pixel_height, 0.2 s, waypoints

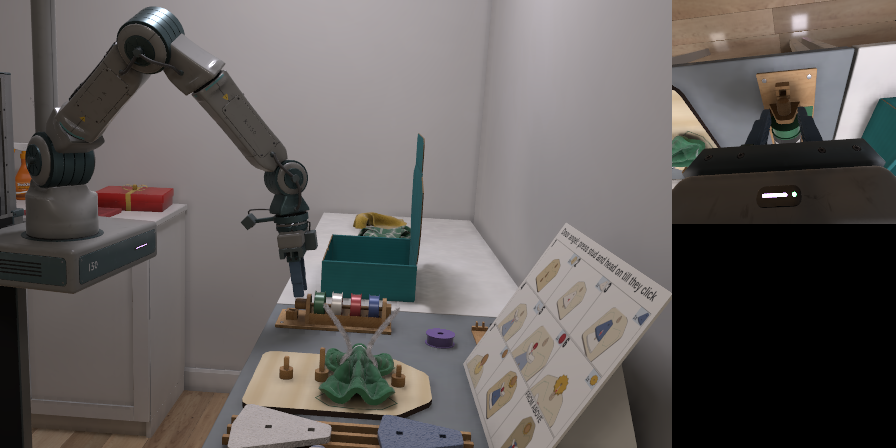R -56 381 1319, 16 99 -2, 7 1 100, 38. Base. Camera 454, 1 18 98, 100 -4 0

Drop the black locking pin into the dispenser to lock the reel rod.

R300271105 B500500500
